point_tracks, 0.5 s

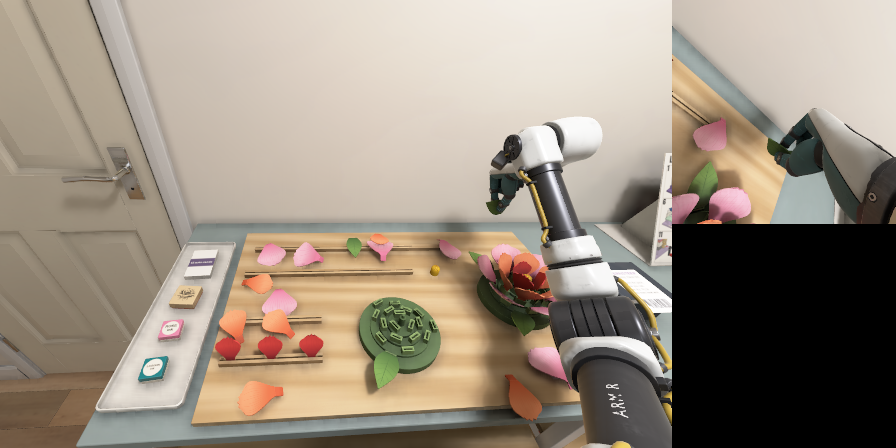R 393 -45 687, 12 80 59, -13 -58 81, 0, tips 15 39 124, 17 51 125, 7 45 62, -10 43 56, -22 42 51. Base. Head -24 30. Camera 515, 4 -81 -59
0: (509.1, 158.1, 0.616)
1: (499.7, 206.5, 0.679)
2: (494.8, 202.2, 0.695)
3: (0.015, 0.039, 0.124)
4: (0.017, 0.051, 0.125)
5: (0.007, 0.045, 0.062)
6: (-0.010, 0.043, 0.056)
7: (-0.022, 0.042, 0.051)
base: (0.000, 0.000, 0.000)
head: (-0.420, 0.524)

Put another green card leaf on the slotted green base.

0: (515.9, 147.5, 0.615)
1: (491.2, 197.5, 0.673)
2: (488.3, 193.6, 0.690)
3: (0.019, 0.045, 0.122)
4: (0.018, 0.044, 0.122)
